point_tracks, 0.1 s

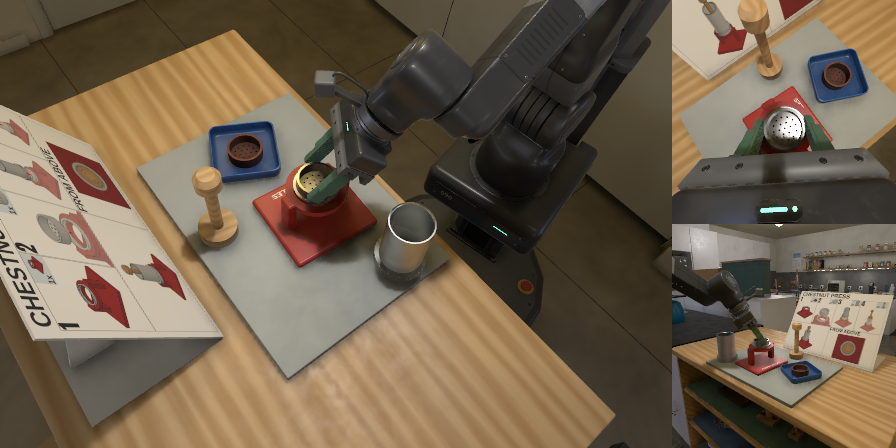R -29 -69 729, -59 46 66, -9 -85 52, 56. Camera 700, 7 -52 -85
0: (368.1, 125.7, 0.650)
1: (316.8, 197.1, 0.709)
2: (313.0, 154.1, 0.749)

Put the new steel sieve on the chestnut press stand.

0: (368.0, 126.5, 0.651)
1: (316.5, 194.8, 0.713)
2: (313.2, 157.4, 0.747)
